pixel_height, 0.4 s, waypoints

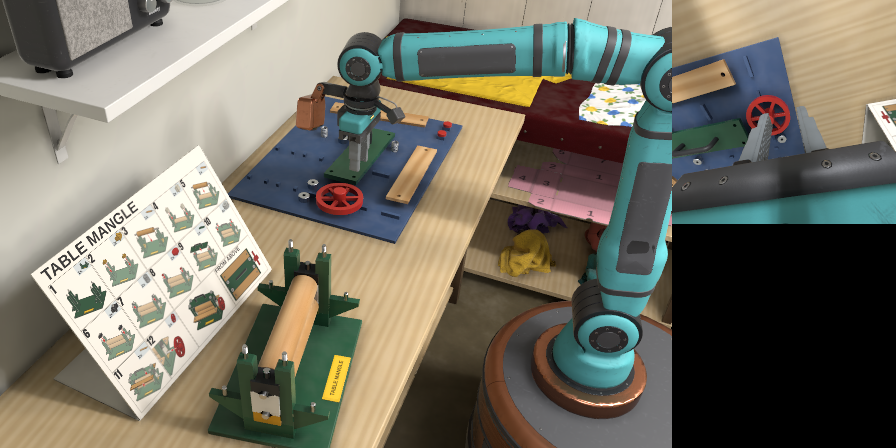R 57 748 1191, 0 100 -1, -41 -1 -91, 33. Base. Camera 934, 1 61 79, 100 -1 0

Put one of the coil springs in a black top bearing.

R377138150501515500499 B500500500
